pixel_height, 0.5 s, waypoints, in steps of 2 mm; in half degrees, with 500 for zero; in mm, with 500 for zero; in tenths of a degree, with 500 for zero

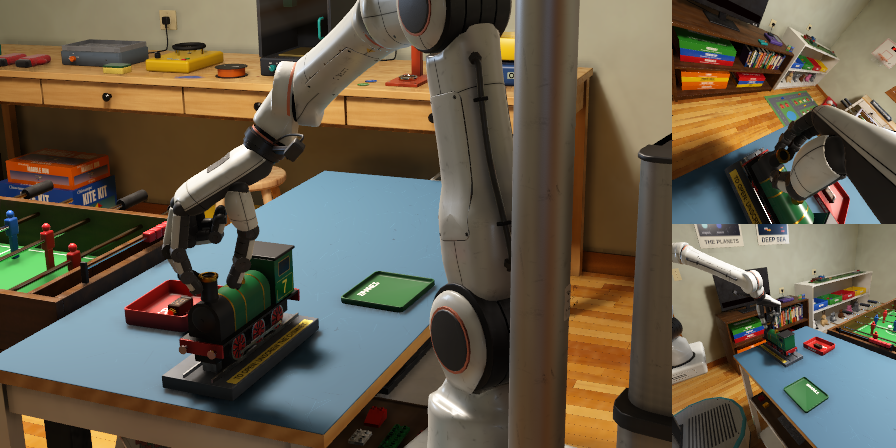R -191 539 1473, 0 100 -1, -100 0 -8, 31, tips 22 42 177, 35 96 179, 9 92 178, -14 57 94, -30 55 85. Base. Camera 1482, -1 30 95, 100 3 0

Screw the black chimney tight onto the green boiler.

R208277471501501500497t500500500i499495499m500498500r500500500l501500499 B500500499
